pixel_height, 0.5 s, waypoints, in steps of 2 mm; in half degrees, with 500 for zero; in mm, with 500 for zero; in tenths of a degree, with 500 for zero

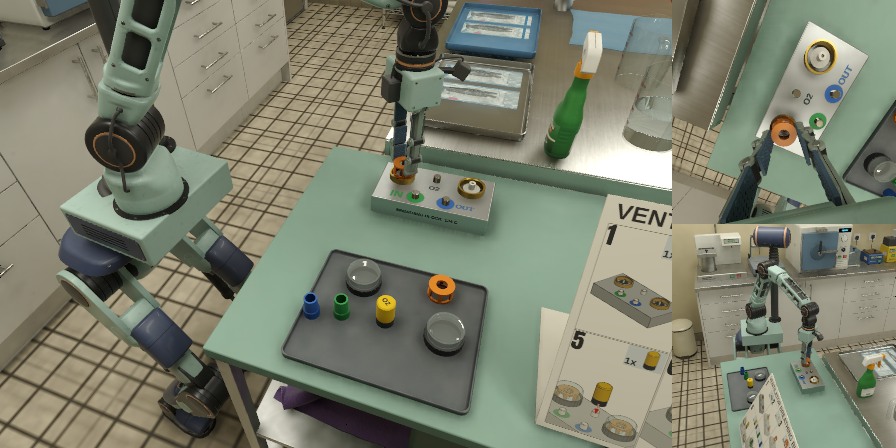R 116 503 707, -1 100 -1, 35 -1 -94, 39. Base. Camera 1452, -2 69 72, 100 3 0

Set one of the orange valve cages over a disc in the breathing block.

R403160470500500500497 B500500500
